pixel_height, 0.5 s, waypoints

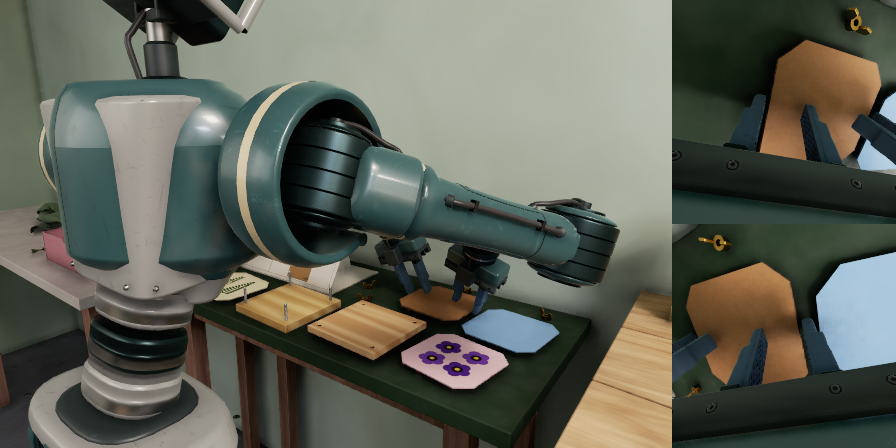R 261 402 919, -5 93 37, 69 30 -66, 37. L 174 405 1006, 38 92 -6, 68 -32 -66, 38. Base. Camera 434, 0 25 97, 100 2 0

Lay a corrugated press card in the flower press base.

R463302026 L420290023501500501500 B499500500
